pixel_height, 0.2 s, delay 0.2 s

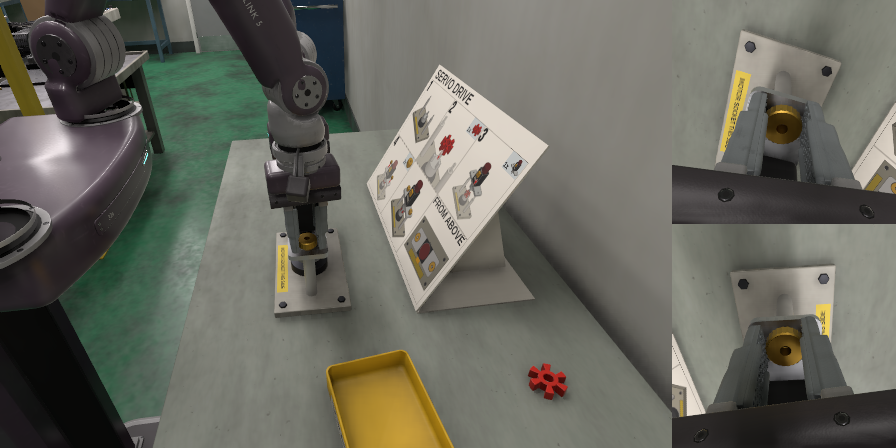R -55 368 517, 0 100 -1, -98 -1 -22, 28. L -72 369 673, -1 100 0, 98 1 22, 28. Base. Camera 489, -2 55 83, 100 4 0

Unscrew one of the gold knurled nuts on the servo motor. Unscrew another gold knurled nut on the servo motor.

R310237122500413500472 L300189120500412500472 B500500500
